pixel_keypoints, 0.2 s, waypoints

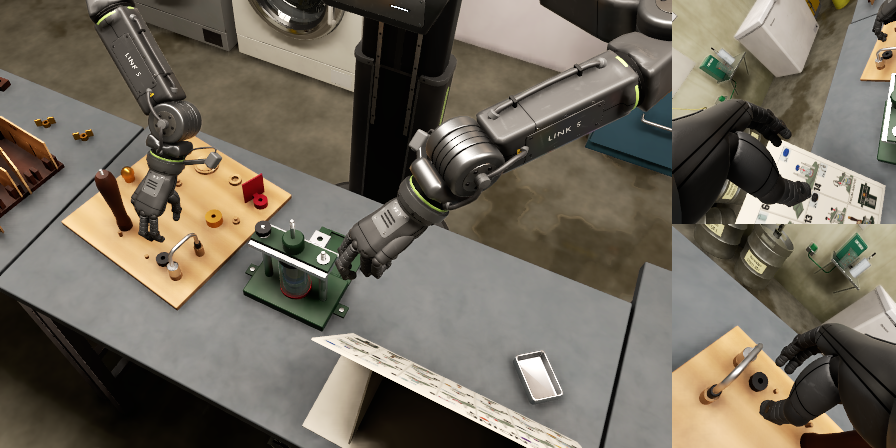R -310 4 1085, -1 59 81, -50 70 -51, 38, tips 13 14 104, 20 65 105, 5 65 105, -9 34 55, -18 32 50. L 47 49 787, -2 59 81, 92 -31 25, 50, tips 12 -8 104, 20 -70 106, 5 -71 105, -8 -34 56, -18 -33 50. Base. Camera 985, 2 -59 -81

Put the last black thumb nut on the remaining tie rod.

R309473520334513520313550517t500501500i500500500m500500500r500500500l500500500 L541472500556543499512566501t500500500i500501500m500500500r500500500l500500500 B500500500
